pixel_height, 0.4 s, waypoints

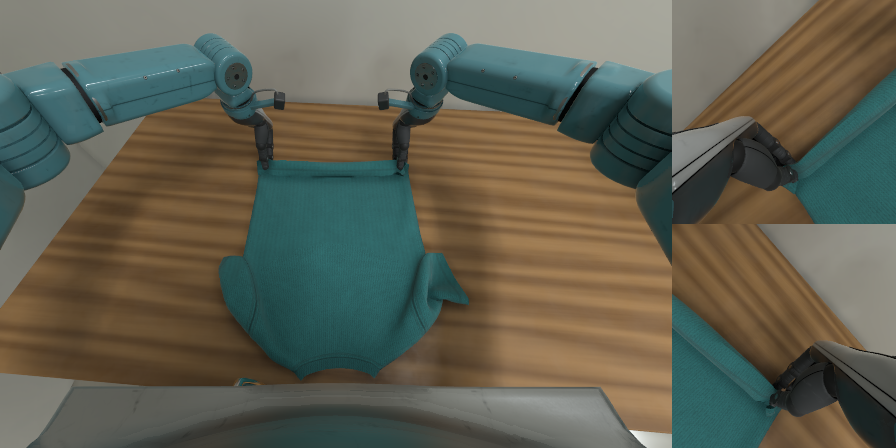R 149 429 440, 0 91 -42, 0 42 91, 0, tips 15 38 125, 21 50 126, 3 46 123. L -164 429 440, 0 91 -42, 0 -42 -91, 0, tips 14 -38 125, 21 -51 126, 5 -49 126. Base. Head 0 58. Camera 464, 0 85 53, 100 0 0

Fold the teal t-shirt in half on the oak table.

R398160035500500500508t500491499i500517501m501520502 L265160035500500500507t502509498i500486499m499482500 B500500500
